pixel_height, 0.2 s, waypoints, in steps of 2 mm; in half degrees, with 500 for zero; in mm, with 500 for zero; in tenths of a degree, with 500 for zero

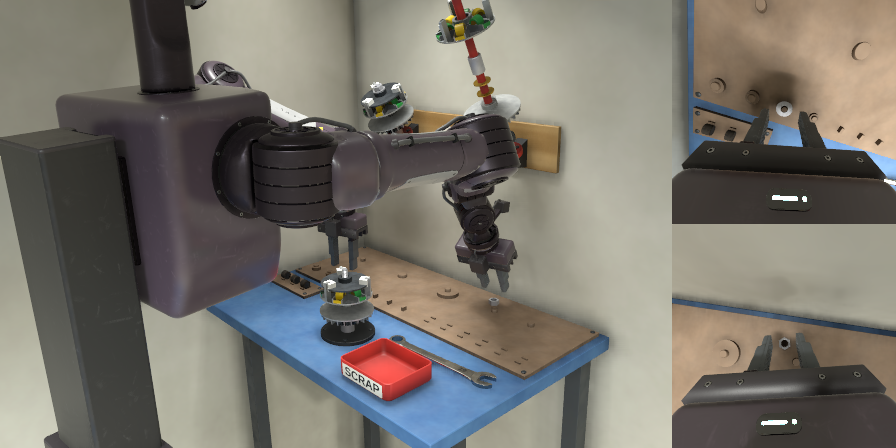R 304 566 1276, 29 88 37, 78 0 -62, 33. L -11 564 1434, 0 100 1, 80 1 -60, 42. Base. Camera 1472, -2 31 95, 100 5 0

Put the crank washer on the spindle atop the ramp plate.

R494282453500500500500 L343265449500500500500 B500500500
